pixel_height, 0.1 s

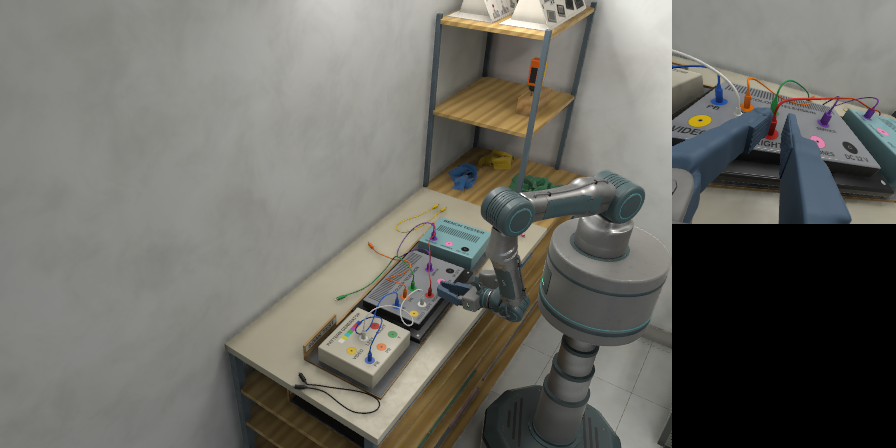R 337 1214 1456, -75 21 63, 65 1 76, 16. Base. Camera 1325, -1 55 83, 100 2 0

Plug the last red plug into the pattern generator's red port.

R444281130482515480500 B500500500
